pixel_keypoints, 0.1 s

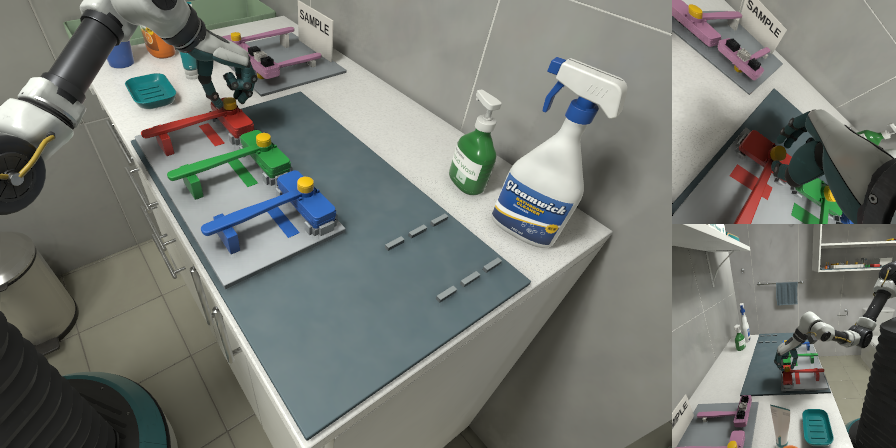R -199 -234 777, -4 71 71, 77 -43 47, 27, tips 14 26 124, 23 68 125, 6 68 125, -10 40 66, -21 40 59. Base. Camera 485, 4 -70 -71

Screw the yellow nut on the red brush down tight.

R383212499384320491401302507t500500500i500500500m500500500r500500500l500500500 B500500500
